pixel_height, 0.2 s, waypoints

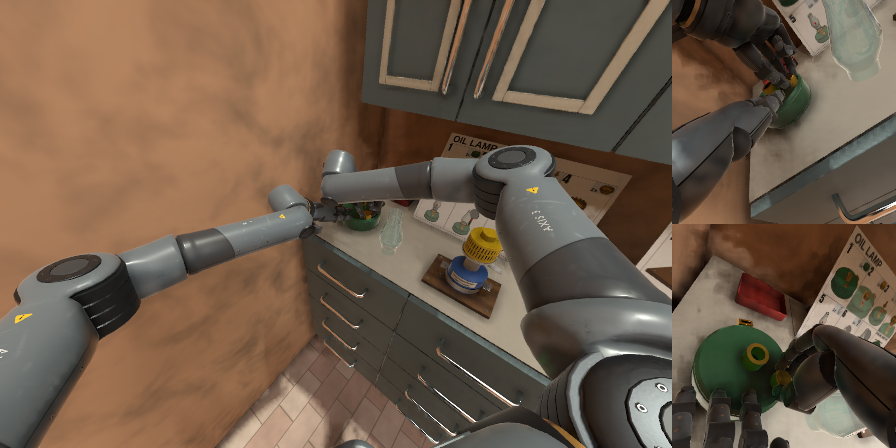R 100 463 591, 3 100 3, 91 -4 42, 17, tips 14 31 122, 25 64 124, 6 65 124, -14 42 57. L -24 500 539, 9 99 12, -62 15 -77, 25, tips 58 -103 74, 34 -144 95, 6 -145 109, -22 -144 97. Base. Head -16 41. Camera 532, 0 66 75, 100 0 0

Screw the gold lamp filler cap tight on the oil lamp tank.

R366211068500500500486t500505499i500497498m500497499r500500500 L327233022494500503486t500500500i500500501m499507506r500500499 B500500500
